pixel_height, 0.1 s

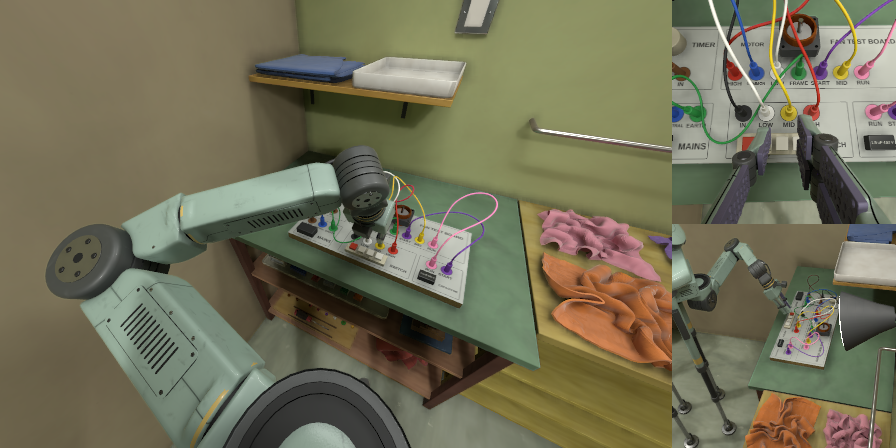R 94 384 383, 24 86 44, 88 0 -48, 26. Base. Camera 513, 0 69 73, 100 0 0

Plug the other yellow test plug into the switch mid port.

R353229152487490507500 B500500500
